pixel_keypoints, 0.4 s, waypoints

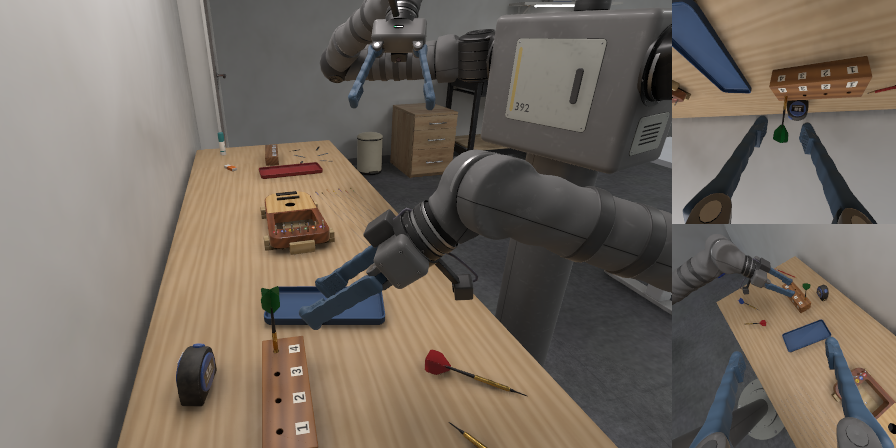R 100 -225 728, -15 96 -26, -97 -9 23, 124. L -18 101 533, -71 53 46, -25 42 -87, 52. Camera 478, -2 -90 -43

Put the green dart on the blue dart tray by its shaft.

R561232500594315500515313500 L542560521466649518482601516
